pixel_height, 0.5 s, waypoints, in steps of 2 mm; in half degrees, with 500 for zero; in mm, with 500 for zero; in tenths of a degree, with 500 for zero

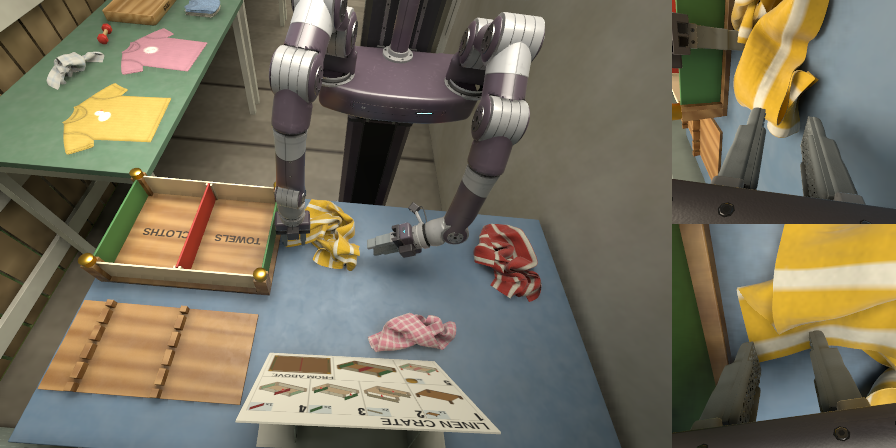R -75 822 483, -1 100 1, 100 1 9, 42. L 160 772 439, -82 58 5, 58 82 -3, 31. Base. Camera 1644, 5 83 55, 100 -6 0

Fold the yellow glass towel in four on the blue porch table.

R293241405 L374246436 B500500500
